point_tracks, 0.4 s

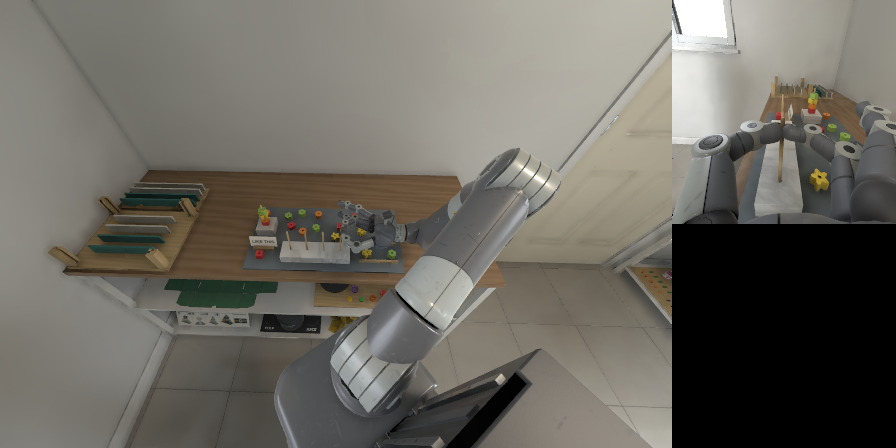R 18 25 827, -100 -3 2, 3 -75 66, 0, tips 0 -13 158, 30 100 173, 0 8 160, -30 106 172. Base. Head -33 49. Camera 789, 0 -66 -75
0: (376.8, 231.4, 0.824)
1: (340.3, 232.8, 0.820)
2: (340.5, 228.1, 0.833)
3: (0.000, -0.013, 0.158)
4: (0.030, 0.100, 0.173)
5: (0.000, 0.008, 0.160)
6: (-0.030, 0.106, 0.172)
base: (0.000, 0.000, 0.000)
head: (-0.578, 0.854)

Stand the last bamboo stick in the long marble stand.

0: (376.3, 233.3, 0.832)
1: (340.2, 234.8, 0.828)
2: (340.3, 230.0, 0.841)
3: (0.000, -0.010, 0.156)
5: (0.000, 0.004, 0.158)
6: (-0.030, 0.112, 0.168)
head: (-0.577, 0.854)
